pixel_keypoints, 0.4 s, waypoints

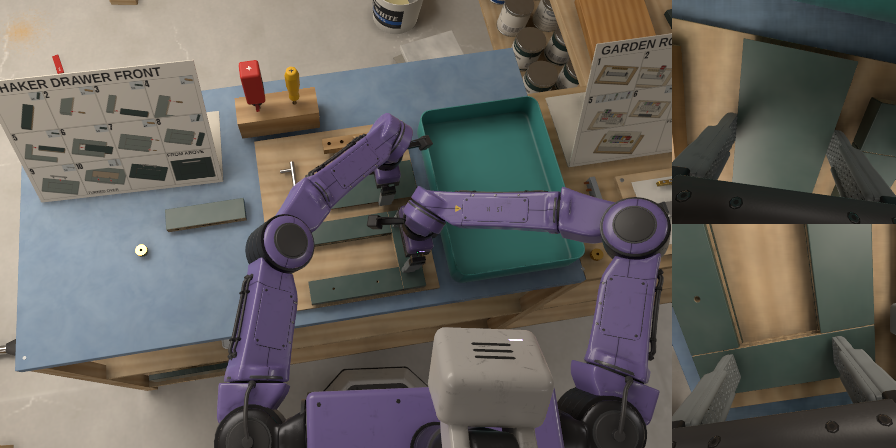R 149 47 1220, -10 35 93, -16 -93 33, 94. L 103 -98 1283, 0 33 94, 16 93 -33, 90. Base. Camera 2066, 0 -34 -94

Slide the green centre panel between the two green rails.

R581503505573571504562493506 L548393484548460487539400485 B500500500
